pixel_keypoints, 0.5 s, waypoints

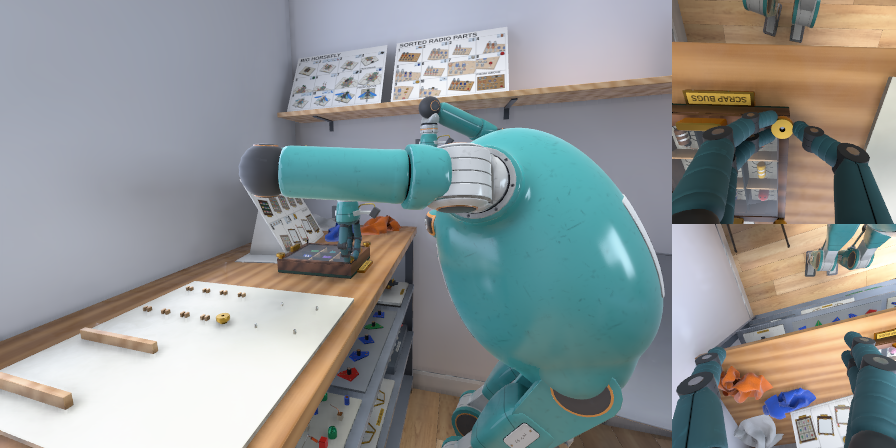R 325 -165 1173, 3 98 17, -52 16 -84, 126, tips 0 -75 146, 12 74 147, -12 74 147. L 35 84 877, 4 98 18, -36 18 -91, 16, tips 0 17 145, 12 -15 146, -12 -16 147. Base. Camera 299, -3 -98 -17

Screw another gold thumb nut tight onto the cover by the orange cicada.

R591377500 L511479499512550492512542505t500505500i500495501m500495500 B500500500
